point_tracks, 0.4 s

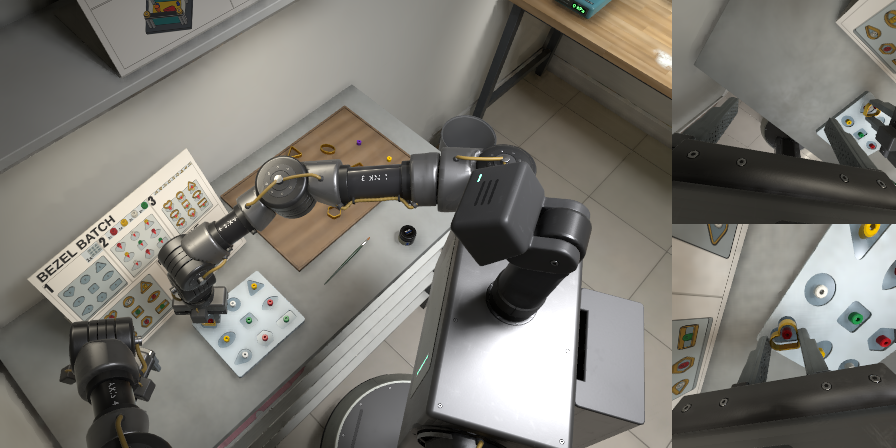R -296 215 1287, -5 52 85, 100 -1 6, 36. L -366 324 1045, -4 52 86, 27 -82 51, 110. Base. Camera 1267, 4 -52 -86
0: (198.0, 295.1, 1.184)
1: (194.2, 316.7, 1.285)
2: (218.7, 316.2, 1.288)
10: (121.0, 378.5, 0.942)
11: (154.5, 363.5, 1.078)
12: (123.1, 431.4, 1.012)
base: (0.000, 0.000, 0.000)

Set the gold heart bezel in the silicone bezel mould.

0: (199.1, 296.7, 1.196)
1: (196.5, 317.9, 1.297)
2: (218.3, 317.4, 1.300)
10: (121.0, 378.7, 0.942)
11: (154.4, 363.6, 1.078)
12: (123.1, 431.5, 1.012)
